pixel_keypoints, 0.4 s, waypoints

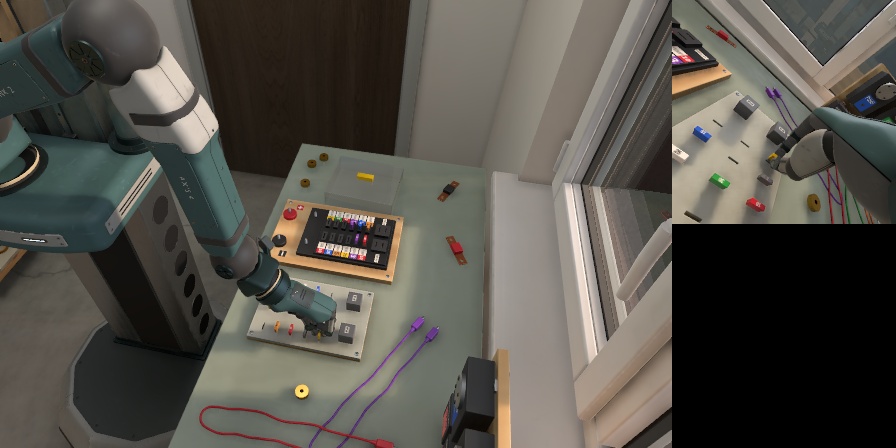R -30 198 901, 9 70 71, 96 13 -25, 0, tips 15 39 124, 16 54 125, 6 45 64. Base. Camera 1533, -1 -68 -73

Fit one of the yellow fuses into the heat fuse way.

R475593457478652461488655460t501508498i502491497m500500500
